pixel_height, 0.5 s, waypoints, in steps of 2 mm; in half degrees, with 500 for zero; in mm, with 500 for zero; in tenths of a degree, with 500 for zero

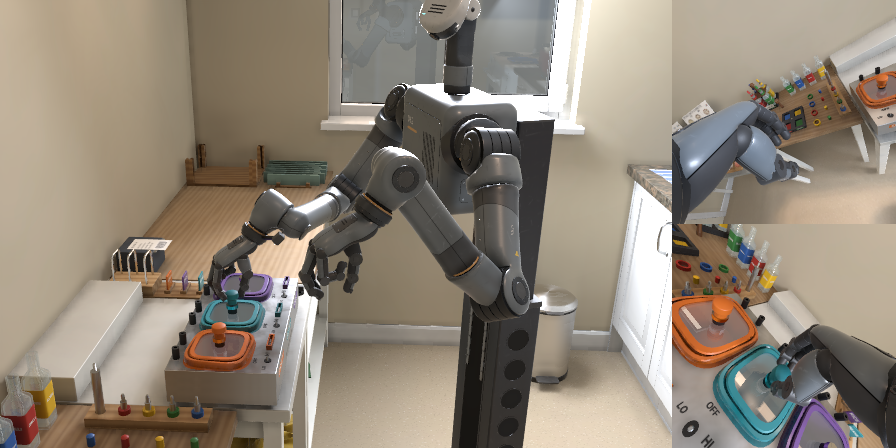R -237 752 1483, 1 100 -1, -96 0 -27, 24, tips 17 27 124, 25 68 125, 6 67 124, -14 43 56. L -2 527 1065, 0 100 1, 96 0 27, 36, tips 17 -20 124, 26 -73 124, 6 -73 124, -13 -40 67. Base. Camera 1767, 0 36 93, 100 -1 0

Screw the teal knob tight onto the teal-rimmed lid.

R231291507501558500503t500498500i500501500m500501500r500500500 L332285620500500500501t500500500i500500500m500499500r500500500 B500500500
